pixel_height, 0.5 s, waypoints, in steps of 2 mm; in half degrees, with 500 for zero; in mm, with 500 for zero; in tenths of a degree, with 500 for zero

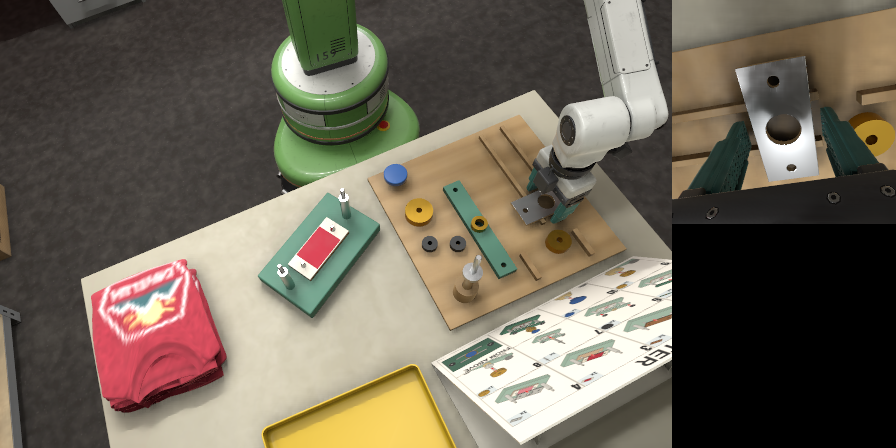R 318 829 450, 0 100 0, 40 0 -92, 68. Base. Camera 1660, -9 89 45, 99 10 0

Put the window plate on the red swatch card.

R546199415500500500479 B500500500
